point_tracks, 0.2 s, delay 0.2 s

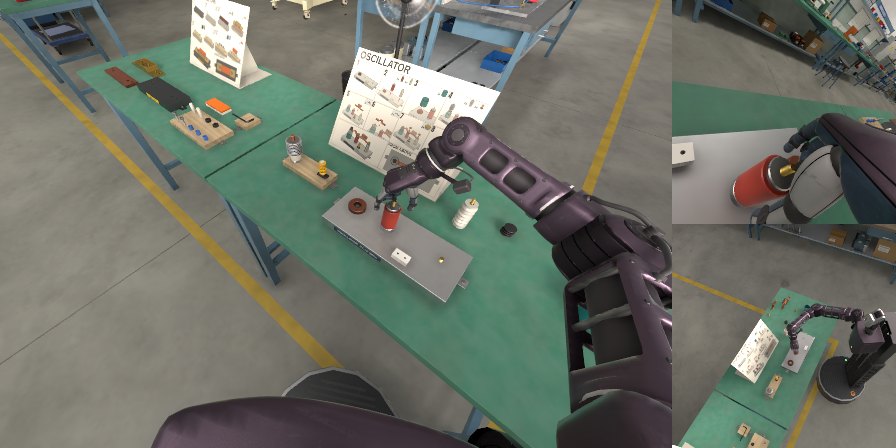R 135 -40 586, 0 60 80, -100 -1 1, 44, tips 13 1 104, 13 78 105, 5 37 62, -8 34 55, -18 33 50. Base. Head 11 54. Camera 1400, 0 -59 -81
0: (404.0, 165.7, 0.490)
1: (406.4, 206.0, 0.586)
2: (379.0, 205.7, 0.586)
3: (0.013, 0.001, 0.104)
4: (0.013, 0.078, 0.105)
5: (0.005, 0.037, 0.062)
6: (-0.008, 0.034, 0.055)
7: (-0.018, 0.033, 0.050)
base: (0.000, 0.000, 0.000)
head: (0.190, 0.937)

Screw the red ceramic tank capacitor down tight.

0: (403.0, 166.5, 0.492)
1: (403.2, 206.3, 0.588)
2: (380.9, 205.7, 0.589)
3: (0.012, 0.008, 0.104)
4: (0.013, 0.068, 0.105)
6: (-0.008, 0.034, 0.056)
